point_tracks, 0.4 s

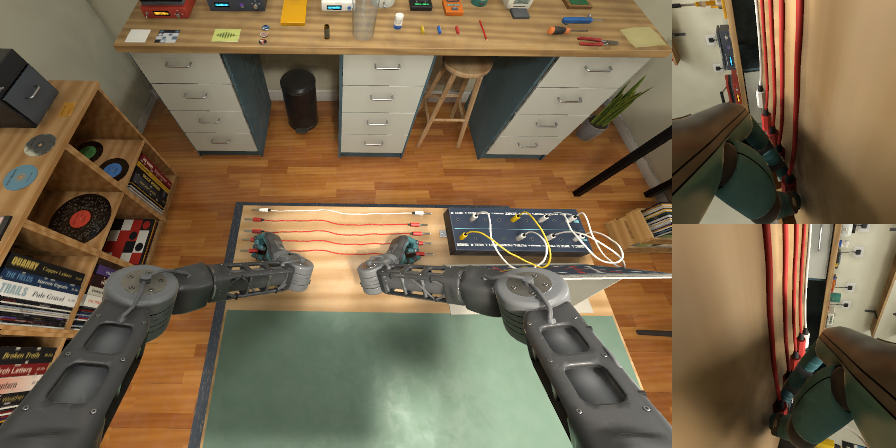R 256 95 869, 84 23 48, 2 -91 41, 1, tips 15 36 123, 16 59 124, 7 44 70, -10 40 62. L -257 85 873, -85 22 49, -1 91 -42, 4, tips 15 -33 124, 15 -61 126, 7 -44 74, -10 -40 66. Base. Head 0 65. Camera 838, 0 -42 -91
0: (387.0, 245.6, 0.811)
1: (415.6, 256.0, 0.864)
2: (414.9, 249.8, 0.873)
3: (0.015, 0.036, 0.123)
4: (0.016, 0.059, 0.124)
5: (0.007, 0.044, 0.070)
6: (-0.010, 0.040, 0.062)
10: (283.1, 242.6, 0.815)
11: (254.3, 253.1, 0.868)
12: (255.3, 245.9, 0.878)
13: (0.015, -0.033, 0.124)
14: (0.015, -0.061, 0.126)
15: (0.007, -0.044, 0.074)
16: (-0.010, -0.040, 0.066)
base: (0.000, 0.000, 0.000)
head: (-0.001, 1.136)

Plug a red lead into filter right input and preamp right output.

0: (387.5, 245.9, 0.808)
1: (416.2, 256.3, 0.862)
2: (415.5, 250.3, 0.870)
3: (0.017, 0.049, 0.118)
4: (0.018, 0.046, 0.119)
5: (0.007, 0.044, 0.066)
6: (-0.010, 0.040, 0.060)
10: (282.7, 243.2, 0.812)
11: (254.0, 253.1, 0.866)
12: (254.9, 247.0, 0.874)
13: (0.016, -0.043, 0.121)
14: (0.018, -0.047, 0.122)
15: (0.007, -0.044, 0.072)
16: (-0.010, -0.040, 0.064)
head: (0.001, 1.135)
